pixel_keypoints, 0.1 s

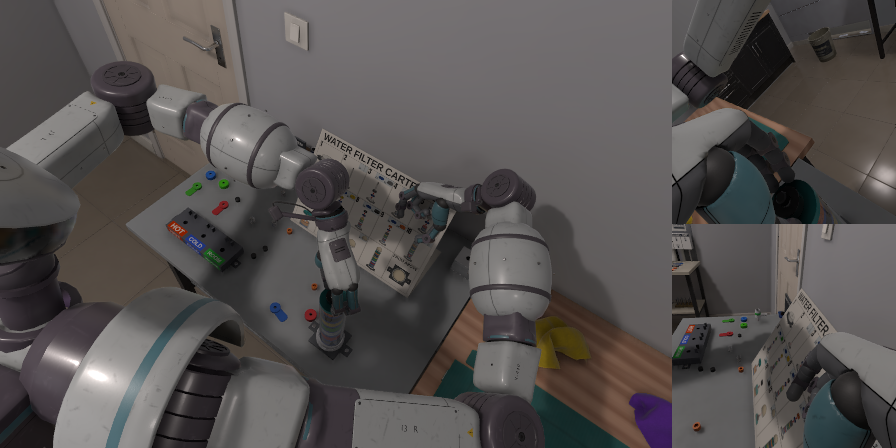R 179 6 1023, -46 68 57, -45 -73 51, 39, tips 22 17 145, 22 98 146, 9 54 93. L -3 151 895, -4 61 79, -42 -72 54, 39, tips 21 -28 153, 34 -88 154, 9 -88 155. Base. Camera 1063, 4 -59 -81

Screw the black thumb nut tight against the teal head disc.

R601449500580517498565488502t500500500i500500500m500500500 L498559499487589497508619501t500501500i500500500m500500500 B500500500
